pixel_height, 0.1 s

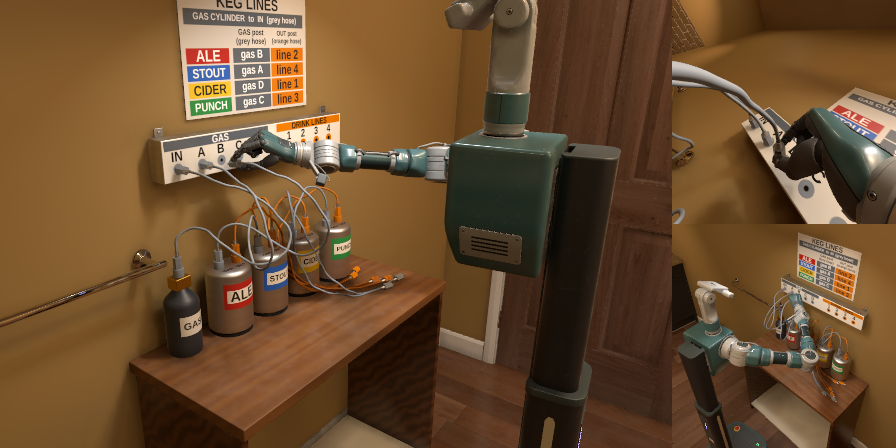R -235 276 1285, -91 40 -4, -34 -82 -46, 5, tips 16 33 124, 16 61 125, 7 46 62, -10 43 55, -22 42 51. Base. Camera 727, 0 32 95, 100 -1 0

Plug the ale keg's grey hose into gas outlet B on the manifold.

R237160452502500503495t502519493i503483494m500500500r500500501l500500500 B500500500
